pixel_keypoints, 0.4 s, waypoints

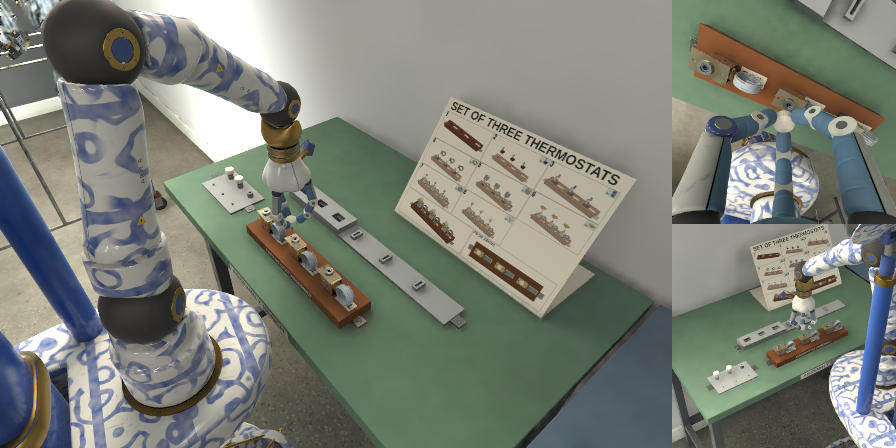R -93 -14 922, 2 76 65, 56 54 -64, 20, tips 0 -17 146, 16 9 146, -16 9 146. Base. Camera 1559, -2 -76 -65

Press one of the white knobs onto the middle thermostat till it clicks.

R451423504453491498459500508t500505498i492496497m507496497 B500500500
